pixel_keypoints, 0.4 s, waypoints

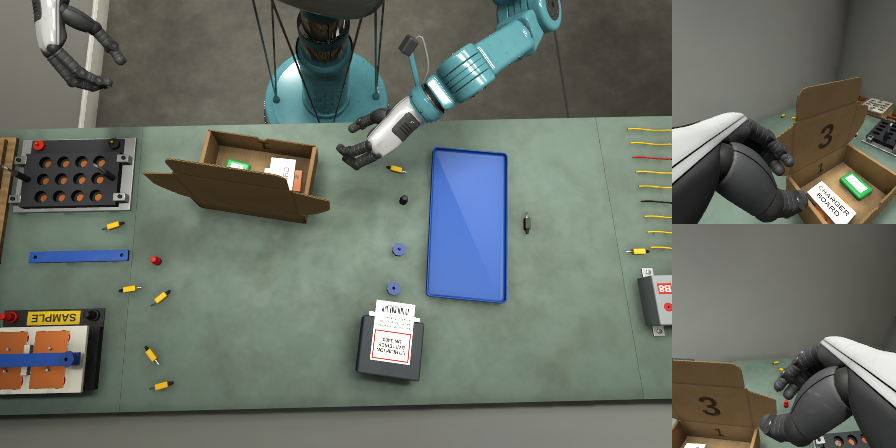R -361 -247 749, 60 46 65, -38 88 -28, 30, tips 15 24 124, 21 69 126, 4 69 126. L 24 -151 832, -64 -3 77, 38 -88 28, 30, tips 15 -24 124, 21 -69 125, 4 -69 125. Base. Camera 1007, 0 -24 -97

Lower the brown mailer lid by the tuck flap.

R199184500283248501266289499t500500501i500500500m500500500 L562360500517357499507388501t500500500i500500500m500500500 B525460608
